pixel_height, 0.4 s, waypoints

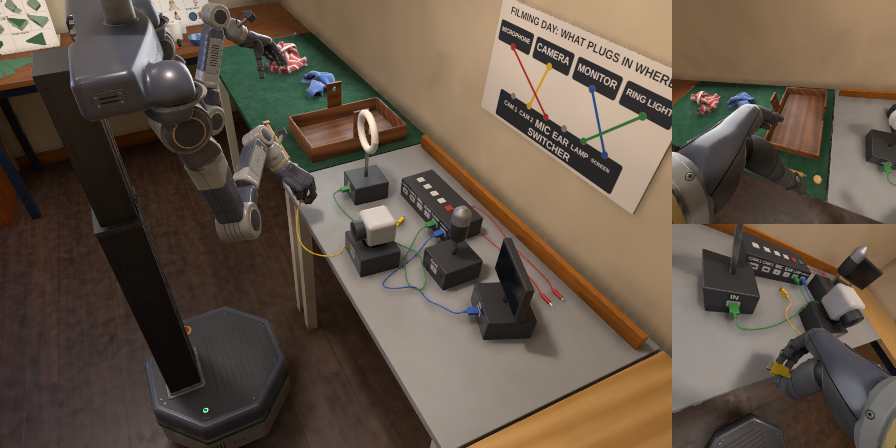R -114 927 1166, 2 100 10, 94 1 -33, 14, tips 15 33 124, 23 62 125, 4 61 124, -10 42 56, -22 42 51. L -212 650 1487, 36 91 -21, -51 0 -86, 96, tips 15 12 123, 21 -106 124, 4 -106 125, -13 -107 122, -28 -104 102. Base. Camera 1011, -1 67 75, 100 1 0

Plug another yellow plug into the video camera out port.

R313213083497550498487t506537480i498481492m502483491r500500500l501499501 L272067361500500500500 B500500500
